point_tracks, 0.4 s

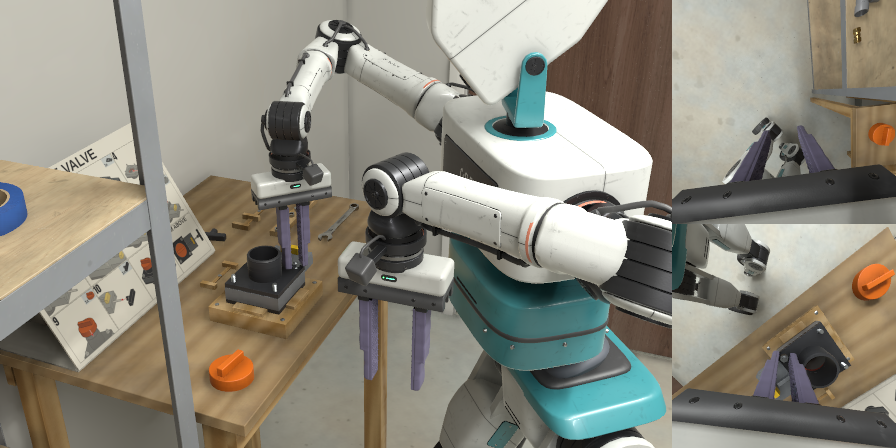R -72 61 1435, 2 89 46, -93 18 -31, 19. L 73 185 1017, 2 88 47, -93 -16 34, 50. Base. Camera 804, -2 -89 -46
0: (290.9, 196.6, 1.379)
1: (304.5, 255.6, 1.441)
2: (283.6, 259.9, 1.429)
10: (394.3, 290.0, 0.961)
11: (367.0, 365.0, 1.028)
12: (419.9, 377.2, 1.005)
base: (0.000, 0.000, 0.000)

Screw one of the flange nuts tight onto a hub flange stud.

0: (290.5, 196.3, 1.378)
1: (298.1, 252.5, 1.450)
2: (289.1, 262.8, 1.418)
10: (394.3, 290.1, 0.961)
11: (367.0, 365.1, 1.028)
12: (419.9, 377.3, 1.005)
